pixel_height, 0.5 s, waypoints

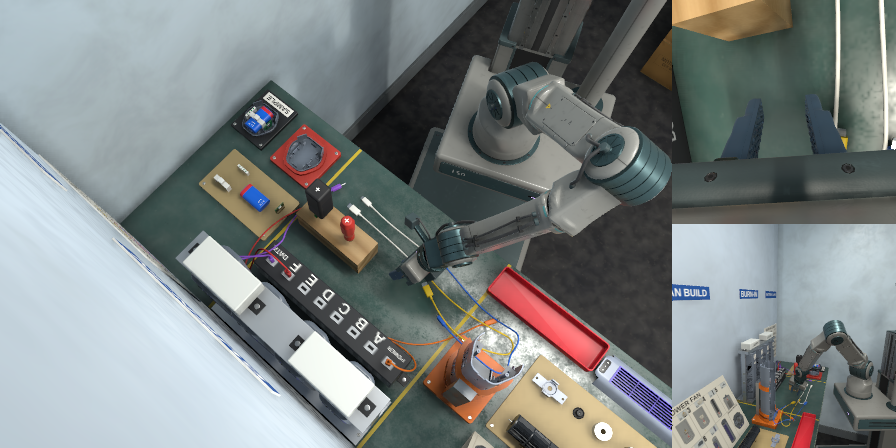R 80 1313 365, -44 90 5, 67 29 69, 35. Camera 1351, -5 94 34, 100 5 0

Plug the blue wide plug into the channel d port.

R451269064562533509497
